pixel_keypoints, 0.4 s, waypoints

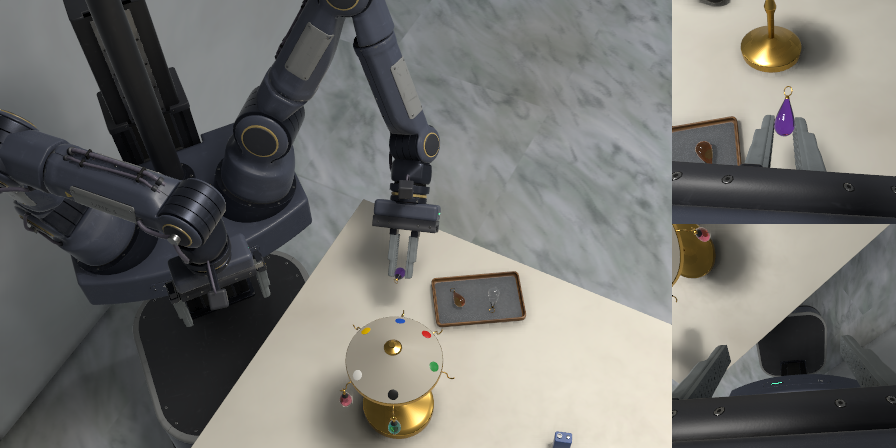R -163 116 1332, 9 58 81, -93 35 -14, 110. L 114 82 1580, -10 99 6, -97 -11 23, 18. Camera 1424, -10 -58 -81

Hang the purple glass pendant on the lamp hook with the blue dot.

R373549500431592500348639500 L560500486559599449577595451
